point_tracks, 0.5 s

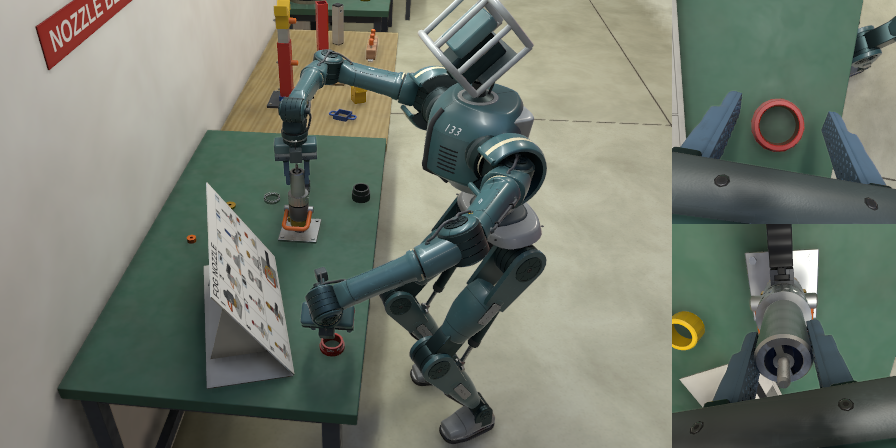R -105 -122 1744, 1 80 60, 100 -5 4, 39. L -11 232 1455, 6 36 93, 99 5 -9, 71. Base. Camera 1114, -1 -80 -59
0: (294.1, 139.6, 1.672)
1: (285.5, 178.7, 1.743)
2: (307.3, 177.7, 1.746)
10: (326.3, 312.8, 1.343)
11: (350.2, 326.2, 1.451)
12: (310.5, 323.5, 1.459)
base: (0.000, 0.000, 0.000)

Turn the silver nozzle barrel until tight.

0: (293.7, 139.8, 1.671)
1: (283.1, 178.9, 1.743)
2: (308.9, 177.6, 1.746)
10: (326.2, 312.9, 1.343)
11: (350.1, 326.3, 1.451)
12: (310.4, 323.6, 1.459)
